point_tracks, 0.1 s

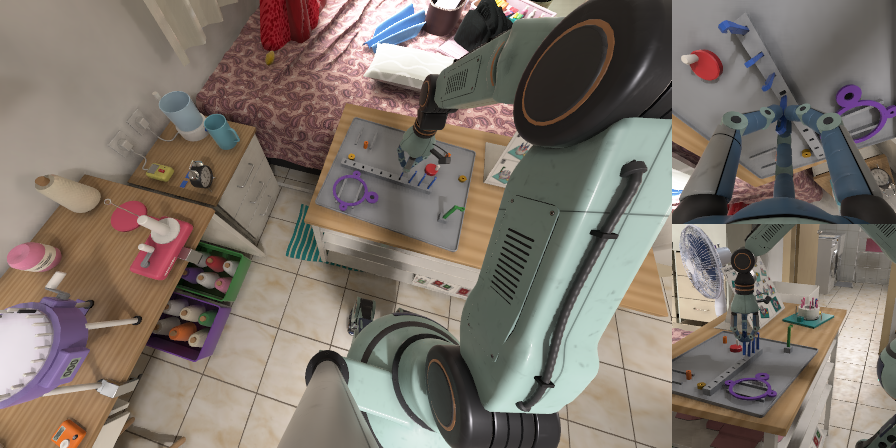R 226 -186 714, 0 37 93, -99 15 -6, 3, tips 0 -11 146, 8 5 146, -8 5 146. Base. Camera 704, 0 -36 -93
0: (419.0, 137.4, 0.603)
1: (409.3, 164.1, 0.715)
2: (402.2, 165.1, 0.714)
3: (0.000, -0.011, 0.146)
4: (0.008, 0.005, 0.146)
5: (-0.008, 0.005, 0.146)
base: (0.000, 0.000, 0.000)

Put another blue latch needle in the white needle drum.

0: (420.8, 134.2, 0.592)
1: (410.1, 161.9, 0.704)
2: (404.0, 162.8, 0.703)
3: (0.000, -0.007, 0.145)
4: (0.003, 0.002, 0.143)
5: (-0.003, 0.001, 0.144)
